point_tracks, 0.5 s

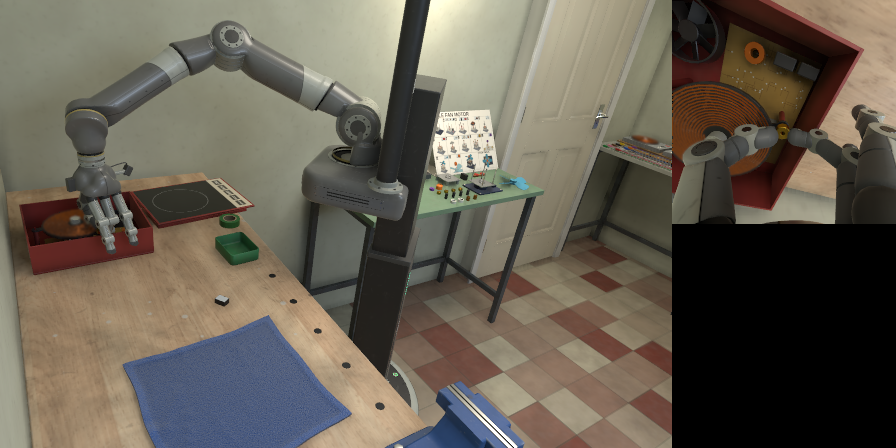R -597 13 1265, -9 90 44, 78 33 -53, 11, tips 0 -19 158, 30 97 176, 0 14 160, -30 99 175. Base. Camera 1615, 12 -88 -46
0: (94.1, 184.2, 1.213)
1: (96.7, 226.1, 1.273)
2: (103.2, 230.2, 1.257)
3: (0.000, -0.019, 0.158)
4: (0.030, 0.097, 0.176)
5: (0.000, 0.014, 0.160)
6: (-0.030, 0.099, 0.175)
base: (0.000, 0.000, 0.000)

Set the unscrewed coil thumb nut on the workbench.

0: (93.5, 182.7, 1.210)
1: (96.7, 225.7, 1.266)
2: (103.0, 227.5, 1.260)
3: (0.000, -0.014, 0.155)
4: (0.030, 0.095, 0.177)
5: (0.000, 0.005, 0.155)
6: (-0.030, 0.095, 0.176)
